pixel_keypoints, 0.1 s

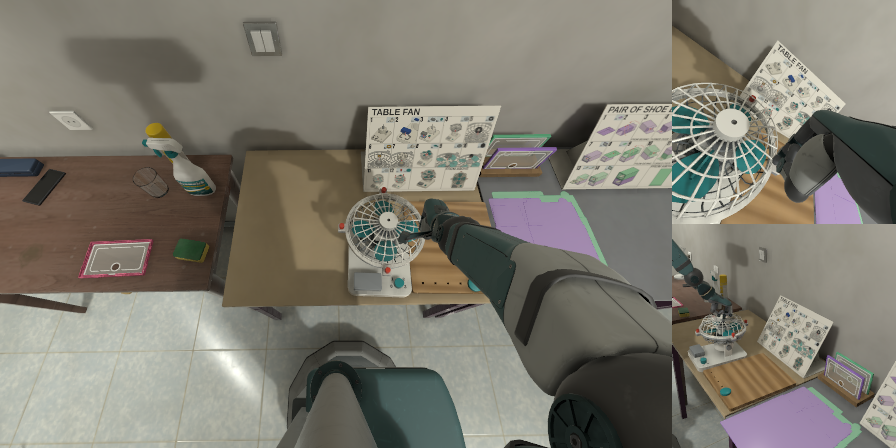R 225 9 702, 0 43 90, 23 -88 42, 0, tips 21 44 80, 18 47 124, 6 44 74. Base. Head 90 65. Camera 884, 0 -42 -91

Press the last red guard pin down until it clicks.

R613459525596498522597489521t500500500i500501500m500500500 B500500500
